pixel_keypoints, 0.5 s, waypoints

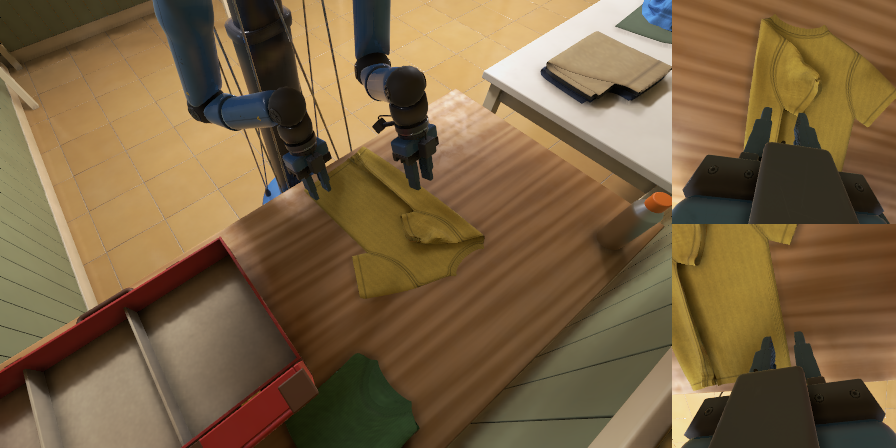R -40 -84 839, 26 68 69, -76 58 -29, 28. L 200 -106 803, 29 72 63, -76 57 -30, 32. Base. Camera 1574, -5 -51 -86

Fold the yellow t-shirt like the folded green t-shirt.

R456380553480430547465446550 L560450436562524440578504441 B500500500
